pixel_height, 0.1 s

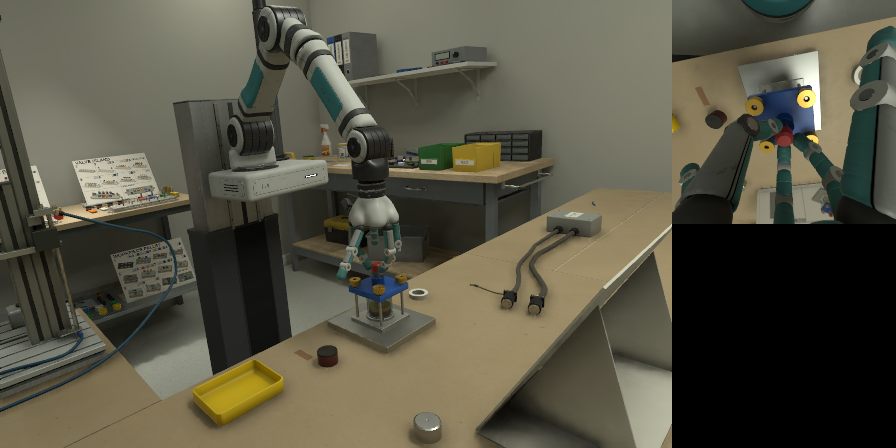R 60 318 880, 0 100 0, 93 0 -37, 20, tips 0 -17 147, 113 -37 129, 11 15 148, -11 15 147, -113 -37 129. Camera 465, -2 25 97, 100 8 0

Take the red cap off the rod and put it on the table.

R375263147500500500483t500512493i499501502m492490493r507490494l501501502
